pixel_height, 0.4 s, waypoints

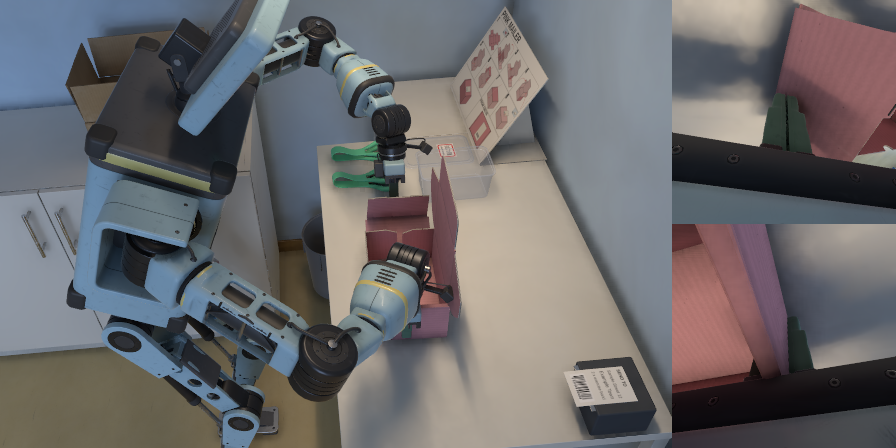R 92 1141 871, 1 100 1, 2 1 -100, 9. L 88 1079 1206, 2 94 -35, 3 -35 -94, 0. Base. Camera 1172, -4 69 73, 100 5 0

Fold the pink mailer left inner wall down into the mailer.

R405329026501500500498 L394205117500500500522 B500500500
